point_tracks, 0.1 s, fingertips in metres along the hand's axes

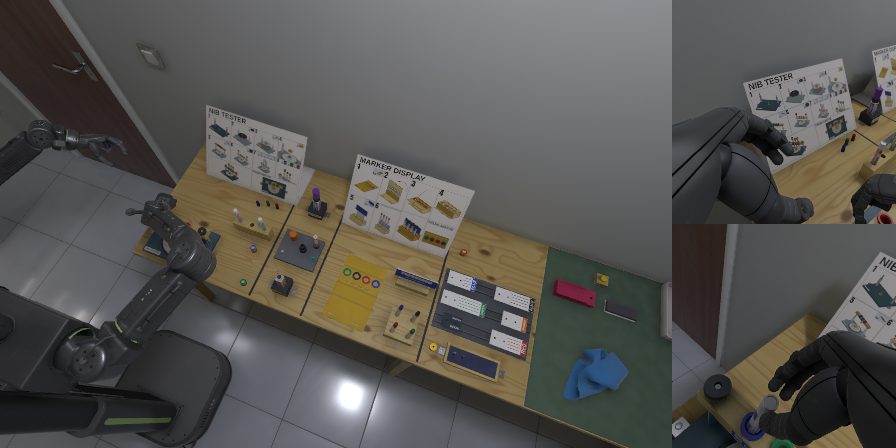R -617 -51 1370, -35 39 85, 10 -89 44, 18, tips 13 21 105, 20 51 106, 6 52 106, -8 35 48, -18 35 44. L -713 -215 1256, 52 68 52, -58 73 -36, 41, tips 13 -13 105, 20 -66 106, 5 -66 105, -9 -34 55, -18 -32 50. Base. Camera 1382, 0 -44 -90
0: (159.7, 193.2, 1.267)
1: (159.4, 213.3, 1.361)
2: (162.7, 203.8, 1.378)
3 thumb: (0.013, 0.021, 0.105)
4 index: (0.020, 0.051, 0.106)
5 middle: (0.006, 0.052, 0.106)
6 ring: (-0.008, 0.035, 0.048)
7 little: (-0.018, 0.035, 0.044)
10: (84.0, 127.2, 1.193)
11: (108.4, 163.1, 1.245)
12: (123.1, 150.7, 1.267)
13 thumb: (0.013, -0.013, 0.105)
14 index: (0.020, -0.066, 0.106)
15 middle: (0.005, -0.066, 0.105)
16 ring: (-0.009, -0.034, 0.055)
17 little: (-0.018, -0.032, 0.050)
base: (0.000, 0.000, 0.000)

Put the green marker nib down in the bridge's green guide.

0: (167.2, 190.6, 1.245)
1: (164.8, 214.4, 1.333)
2: (170.8, 197.6, 1.362)
3 thumb: (0.013, 0.006, 0.105)
4 index: (0.020, 0.069, 0.106)
5 middle: (0.005, 0.070, 0.106)
6 ring: (-0.008, 0.034, 0.051)
7 little: (-0.018, 0.034, 0.047)
10: (84.0, 127.2, 1.193)
11: (108.4, 163.2, 1.245)
12: (123.1, 150.7, 1.266)
13 thumb: (0.013, -0.012, 0.105)
14 index: (0.021, -0.066, 0.106)
